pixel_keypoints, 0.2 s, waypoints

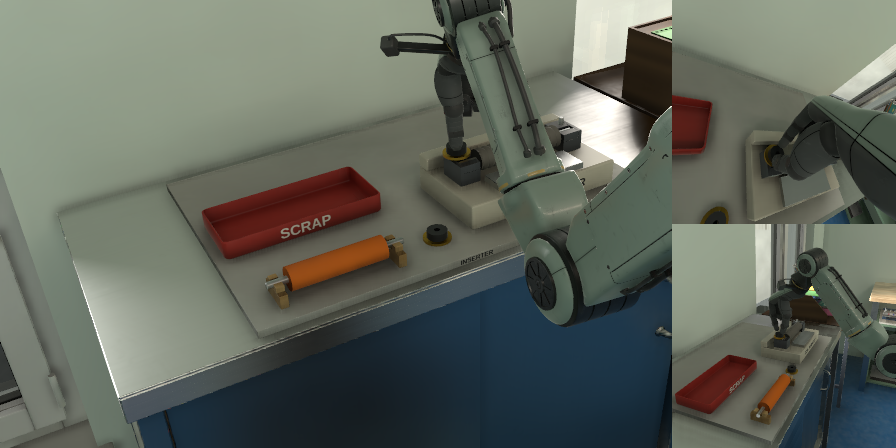R 174 -132 1178, 8 85 52, 15 -53 83, 6, tips 20 39 148, 21 74 150, 8 53 90, -13 48 80. Camera 644, -9 -85 -52

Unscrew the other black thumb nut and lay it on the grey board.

R617246501615368504621359498t500500501i500500501m500500500r500500500
